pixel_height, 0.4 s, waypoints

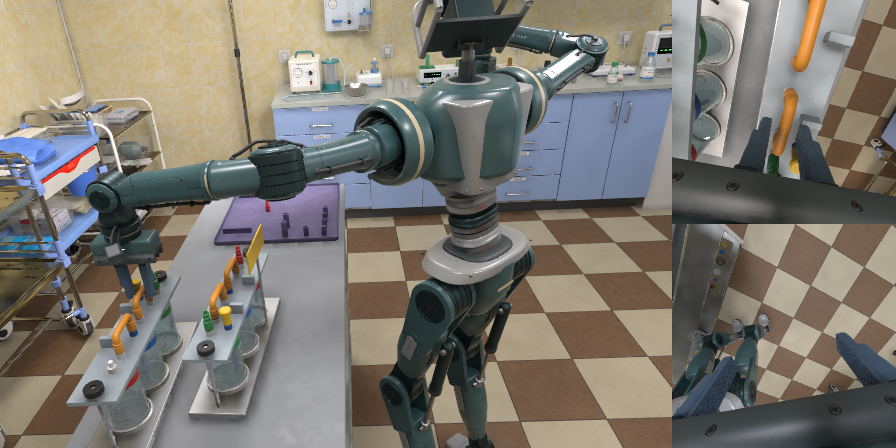R 420 391 1558, 0 100 0, 78 0 63, 110. L -408 534 789, 1 100 1, -100 1 1, 28. Base. Camera 731, -3 46 89, 100 5 0

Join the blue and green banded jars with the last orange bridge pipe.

R476098340 L137282214
